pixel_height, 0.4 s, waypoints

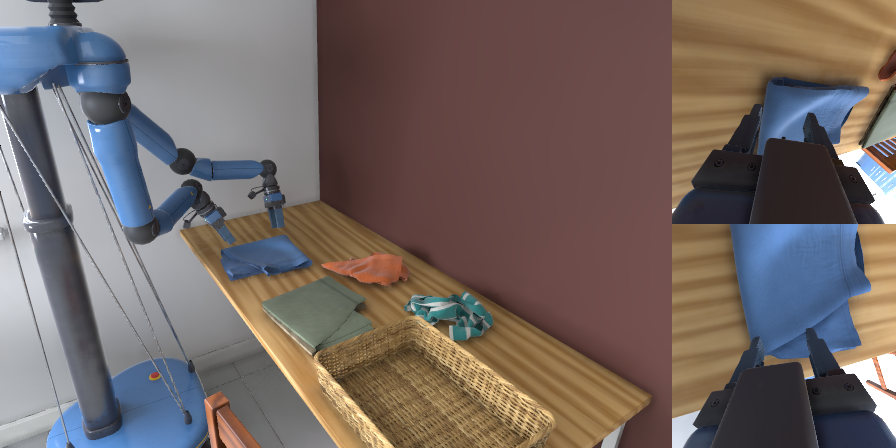R -399 720 1547, 49 87 5, 46 -21 -86, 61. L -233 723 1683, 18 93 -33, 44 -38 -82, 61. Base. Camera 805, 0 39 92, 100 0 0

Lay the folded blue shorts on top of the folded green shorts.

R227238069500500500500 L277228065506500503500 B500500500
